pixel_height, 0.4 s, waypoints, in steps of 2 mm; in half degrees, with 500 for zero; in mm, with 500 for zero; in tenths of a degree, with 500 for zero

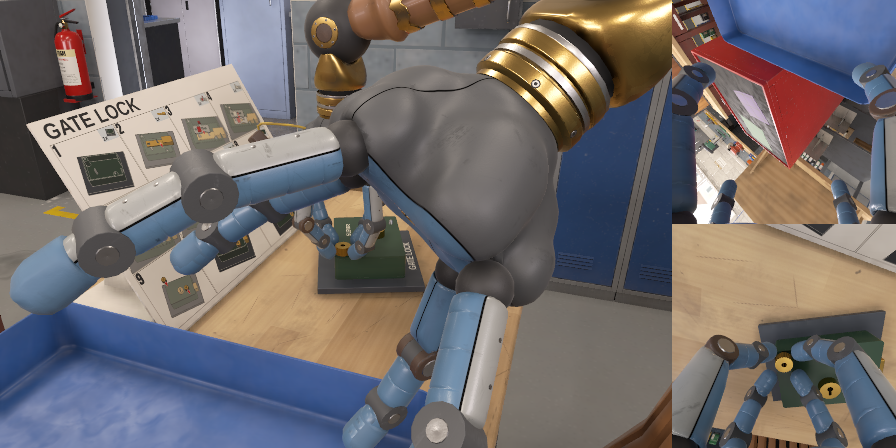R 3 356 709, 0 100 0, 78 0 63, 31, tips 0 -26 179, 25 0 179, 0 25 178, -26 0 178. L -45 184 224, -72 64 -25, 53 75 40, 195, tips 0 110 179, 110 0 179, 0 -110 179, -110 0 179. Base. Camera 1274, -1 42 91, 100 2 0

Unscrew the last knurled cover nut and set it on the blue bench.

R342242457500542500490t500506501i494500501m500495501r505500501 L251372545t500500500m500500500 B500500500
